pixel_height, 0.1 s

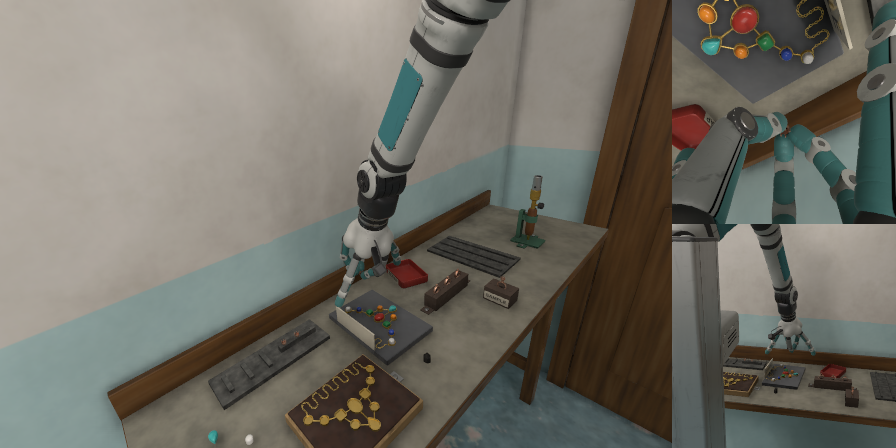R 23 394 628, -17 94 30, -63 -34 69, 6, tips 0 -10 146, 98 -32 141, 7 10 146, -7 9 147, -90 -29 145. Base. Camera 501, -4 40 92, 100 9 0

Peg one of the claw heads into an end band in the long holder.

R381261115504500500494t500507496i502499499m495493496r505493496l500500500 B500500500
